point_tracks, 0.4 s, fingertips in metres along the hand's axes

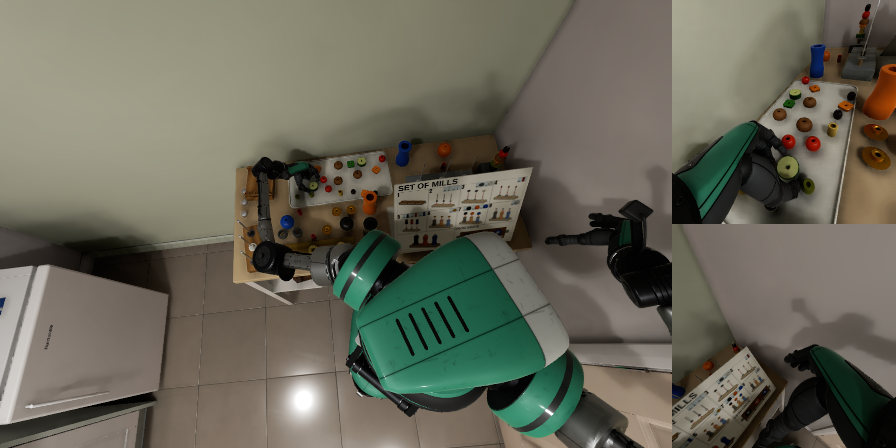R 488 12 628, -25 -10 96, 91 -37 19, 96, tips 15 -12 123, 21 106 124, 4 106 125, -13 107 122, -28 104 102. L -91 -154 1193, 44 57 69, -61 76 -24, 27, tips 15 -18 124, 15 -75 125, 6 -43 74, -10 -40 66, -21 -39 60. Base. Camera 1070, -9 -36 -93
0: (645.3, 237.2, 0.512)
1: (551.8, 239.7, 0.617)
2: (594.8, 218.4, 0.639)
3 thumb: (0.015, -0.012, 0.123)
4 index: (0.021, 0.106, 0.124)
5 middle: (0.004, 0.106, 0.125)
6 ring: (-0.013, 0.107, 0.122)
7 little: (-0.028, 0.104, 0.102)
10: (295.1, 161.4, 1.110)
11: (307.8, 187.7, 1.188)
12: (315.2, 179.0, 1.199)
13 thumb: (0.015, -0.018, 0.124)
14 index: (0.015, -0.075, 0.125)
15 middle: (0.006, -0.043, 0.074)
16 ring: (-0.010, -0.040, 0.066)
17 little: (-0.021, -0.039, 0.060)
base: (0.000, 0.000, 0.000)

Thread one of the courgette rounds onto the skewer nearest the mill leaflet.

0: (645.4, 237.3, 0.512)
1: (551.9, 239.7, 0.617)
2: (594.9, 218.4, 0.639)
10: (295.5, 162.9, 1.117)
11: (308.4, 188.5, 1.196)
12: (315.2, 180.6, 1.206)
13 thumb: (0.016, -0.020, 0.124)
14 index: (0.015, -0.074, 0.125)
15 middle: (0.006, -0.044, 0.074)
16 ring: (-0.010, -0.040, 0.067)
